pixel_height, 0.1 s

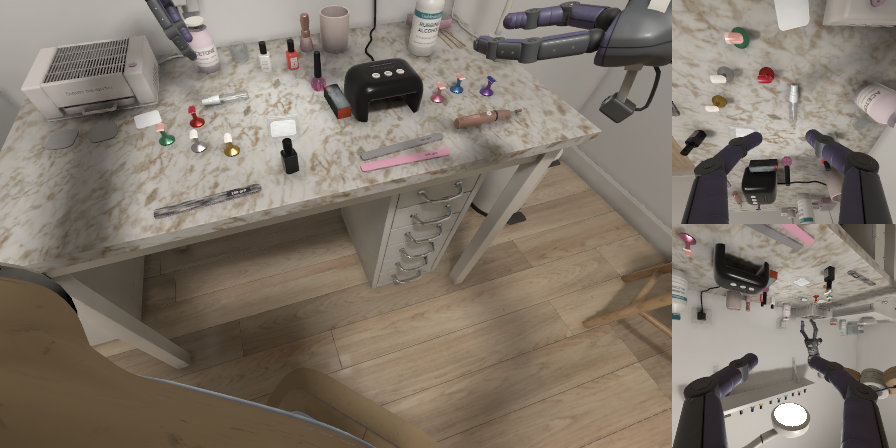R 187 159 378, -74 28 61, -64 -1 -77, 60, tips 0 -39 146, 0 38 147. L -267 266 593, 27 95 12, -35 -2 94, 49, tips 0 33 146, 0 -33 147. Camera 410, 0 81 58, 100 0 0

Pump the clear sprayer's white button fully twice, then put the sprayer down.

done
